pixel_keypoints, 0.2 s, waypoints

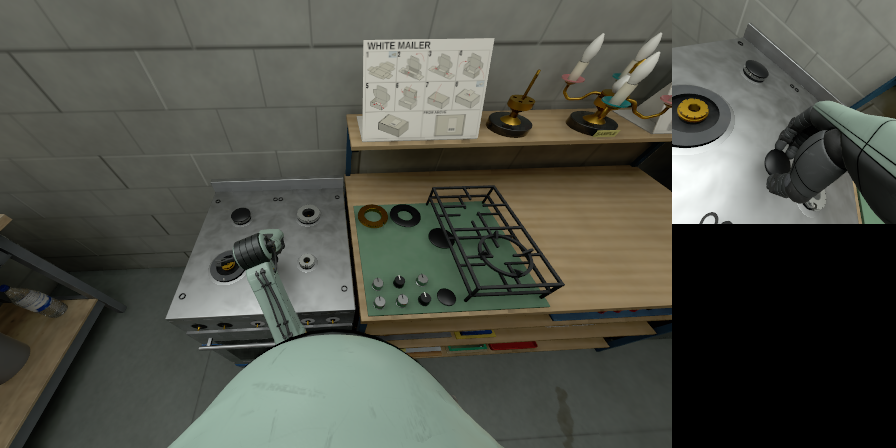R -216 115 805, 1 63 77, -6 -77 63, 37, tips 20 26 149, 32 83 150, 8 81 150, -13 52 67. Base. Head -1 50. Camera 1641, 0 -64 -77

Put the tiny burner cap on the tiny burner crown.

R409517504418556509420541498t504535490i497482495m499485495r500500500 B500500500
